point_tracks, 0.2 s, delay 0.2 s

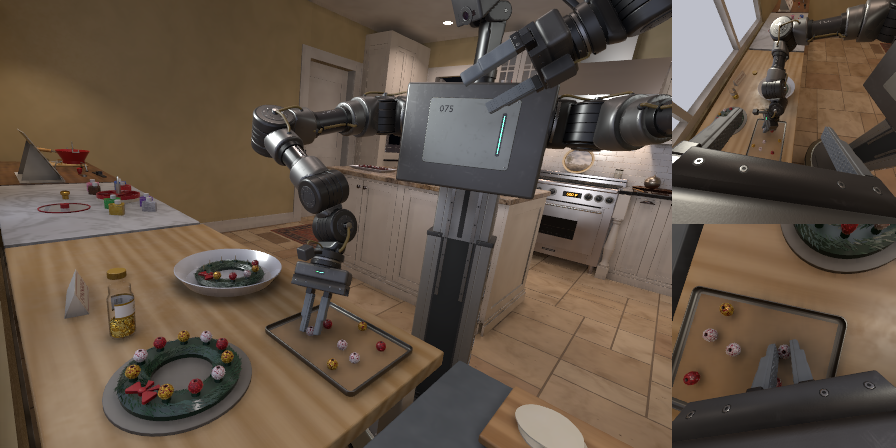R -49 203 667, -22 95 -22, -95 -16 28, 18. L 235 -211 539, -73 36 58, 65 9 76, 110. Camera 389, 9 -96 -25
0: (324.1, 266.4, 0.693)
1: (319.2, 328.3, 0.662)
2: (301.4, 323.7, 0.672)
10: (567.6, 40.0, 0.469)
11: (494.3, 105.2, 0.588)
12: (468.4, 73.3, 0.490)

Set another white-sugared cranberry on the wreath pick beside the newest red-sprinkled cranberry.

0: (321.8, 243.2, 0.697)
1: (316.0, 303.5, 0.666)
2: (299.5, 299.5, 0.676)
10: (567.6, 39.9, 0.469)
11: (494.3, 105.2, 0.588)
12: (468.4, 73.2, 0.490)
